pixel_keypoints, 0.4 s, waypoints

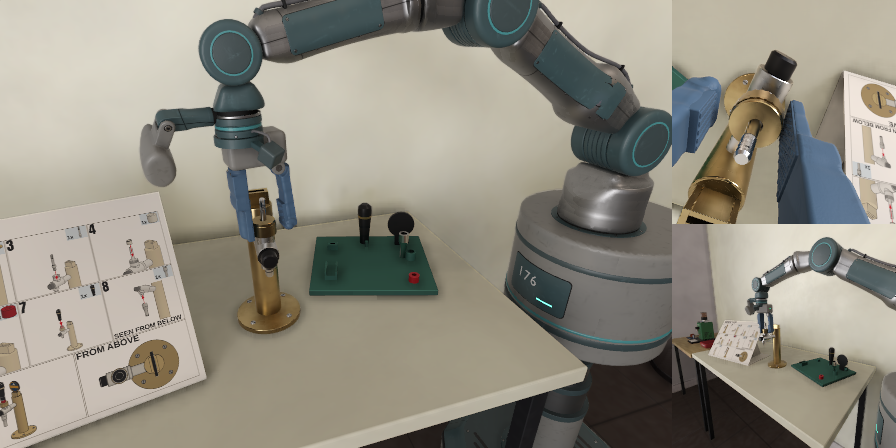R -128 9 609, 2 90 43, -88 22 -41, 48. Base. Camera 497, -2 -90 -43

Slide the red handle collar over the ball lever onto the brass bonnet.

R405393498436501499392516498 B500500500
